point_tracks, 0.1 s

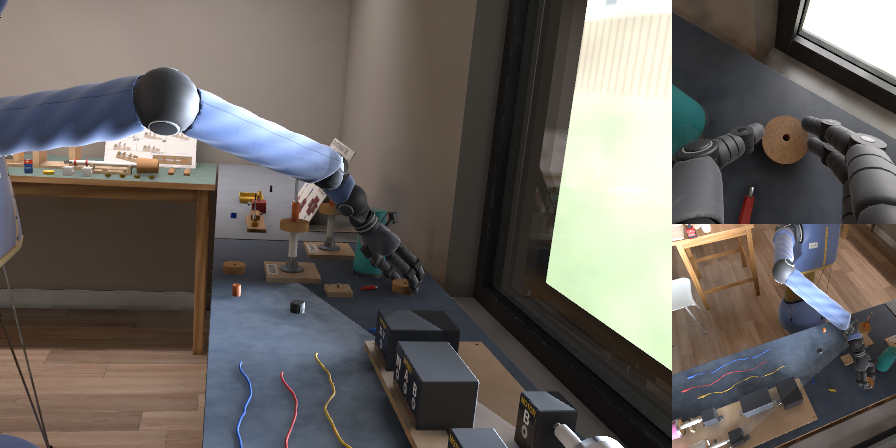R 169 136 1707, 51 72 46, 59 10 -80, 51, tips 0 -37 176, 15 32 177, -15 42 178. Base. Camera 529, 7 -97 -22
0: (379.8, 243.7, 1.652)
1: (393.8, 275.7, 1.736)
2: (413.0, 280.3, 1.679)
3: (0.000, -0.037, 0.176)
4: (0.015, 0.032, 0.177)
5: (-0.015, 0.042, 0.178)
base: (0.000, 0.000, 0.000)

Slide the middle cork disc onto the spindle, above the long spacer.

0: (379.8, 243.7, 1.652)
1: (396.0, 276.2, 1.730)
2: (410.7, 279.8, 1.685)
3: (0.000, -0.027, 0.174)
4: (0.015, 0.029, 0.176)
5: (-0.015, 0.029, 0.176)
